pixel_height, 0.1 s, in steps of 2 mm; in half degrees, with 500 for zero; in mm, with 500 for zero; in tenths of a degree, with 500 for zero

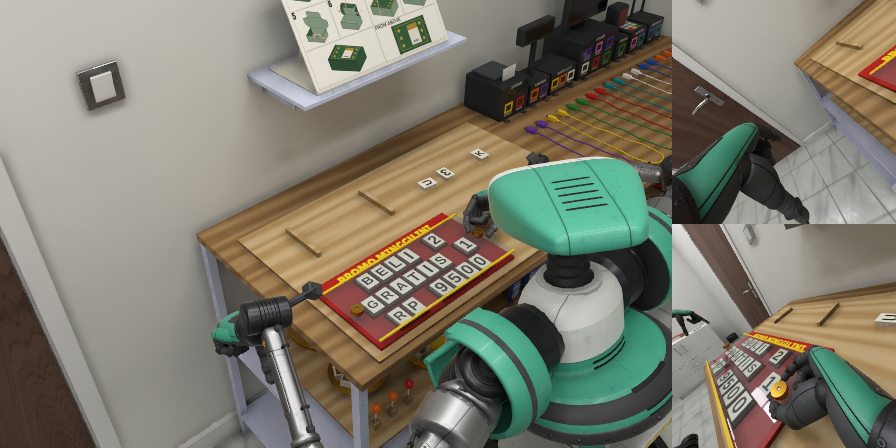R 293 1012 1247, -35 47 -81, -92 -1 39, 20, tips 16 23 124, 15 71 125, 6 43 74, -10 40 66, -21 39 60. L -193 916 793, 0 100 -1, 63 0 -77, 72, tips 15 12 123, 15 -106 124, 6 -44 74, -10 -40 66, -21 -39 60. Base. Camera 1898, -3 62 79, 100 5 0

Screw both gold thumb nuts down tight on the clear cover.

R478229443500500500495t499505500i500495500m500500500r500500500l500500500 L250357491500500500499t500500500i500500500m500500500r500500500l500500500 B500500500
